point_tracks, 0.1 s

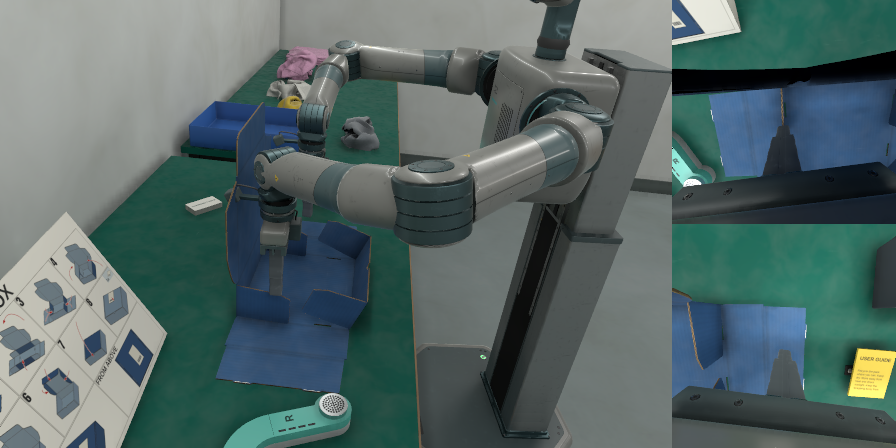R -77 -33 1404, -8 87 48, 23 -46 86, 0. L -120 128 1044, -7 87 48, 1 -48 87, 0. Base. Camera 715, 8 -87 -48
0: (309.0, 169.6, 1.346)
1: (305.5, 212.3, 1.396)
2: (307.5, 209.0, 1.413)
10: (276.0, 235.5, 0.986)
11: (275.5, 284.1, 1.052)
12: (274.4, 290.1, 1.035)
base: (0.000, 0.000, 0.000)

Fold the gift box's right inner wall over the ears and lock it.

0: (310.8, 166.8, 1.403)
1: (307.5, 207.8, 1.453)
2: (309.8, 204.8, 1.470)
10: (274.7, 238.4, 0.989)
11: (274.2, 286.7, 1.056)
12: (273.1, 292.6, 1.038)
base: (0.000, 0.000, -0.001)
